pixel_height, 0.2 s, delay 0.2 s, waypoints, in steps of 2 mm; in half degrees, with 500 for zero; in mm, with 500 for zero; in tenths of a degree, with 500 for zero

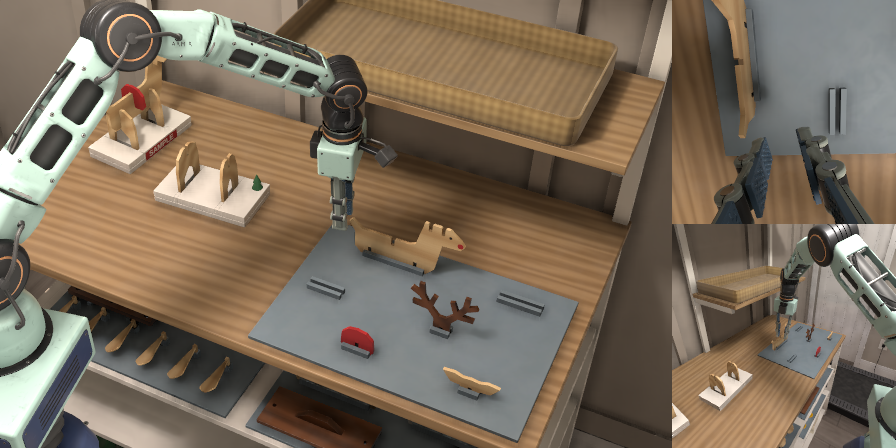R 14 1123 1293, 1 100 8, -25 8 -96, 28. Base. Camera 2085, 0 67 75, 100 0 0

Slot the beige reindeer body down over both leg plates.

R386221463502523498500 B500500500
